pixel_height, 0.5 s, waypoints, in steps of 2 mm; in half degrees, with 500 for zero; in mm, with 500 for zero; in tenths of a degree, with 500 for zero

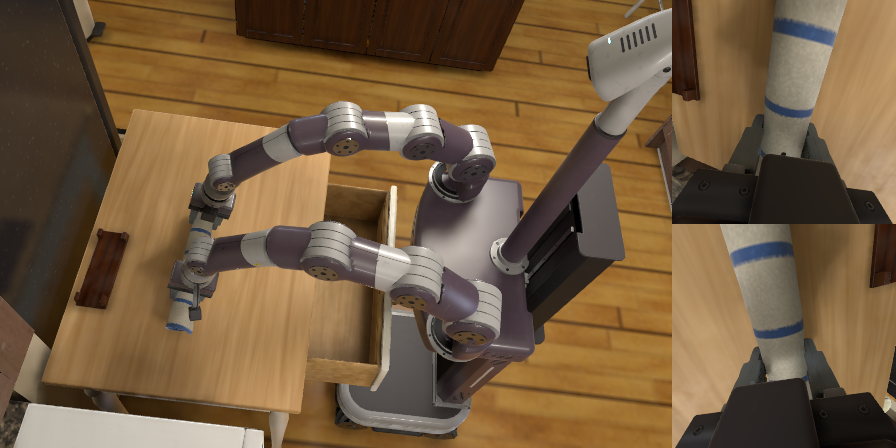R -192 1281 730, -28 96 2, -96 -28 10, 46. L -212 1283 535, -28 96 4, 96 28 -10, 46. Base. Camera 2235, 9 86 50, 99 -10 0

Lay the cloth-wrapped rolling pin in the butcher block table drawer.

R244217479499500483484 L229291478498499484484 B500500500
